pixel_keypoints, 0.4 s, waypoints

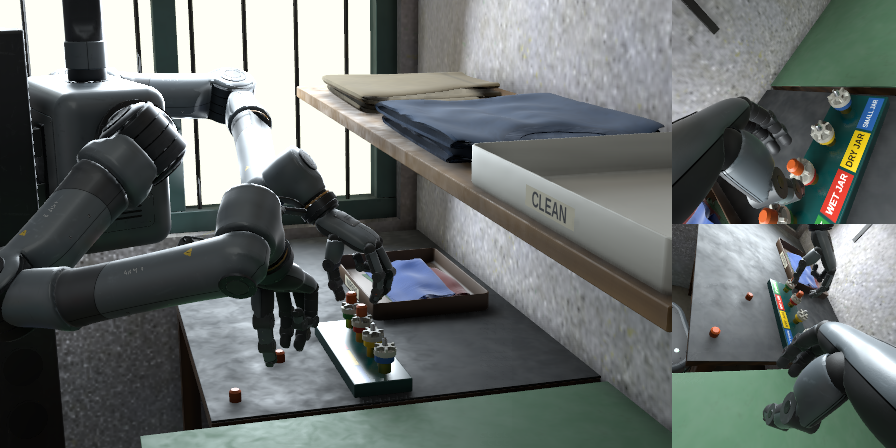R -72 160 1346, 2 97 23, 40 -22 89, 46, tips 16 16 124, 26 78 124, 6 78 124, -13 40 66. L 35 110 1651, 8 97 21, -94 0 35, 44, tips 16 -17 124, 26 -77 125, 6 -77 125, -13 -40 67. Base. Camera 633, -1 -97 -26

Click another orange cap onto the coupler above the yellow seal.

R442549500434692502455669499t500500500i500501500m500501500r500500500 L470499487452604490492611489t500500500i500500500m500500500r500500499 B500500500
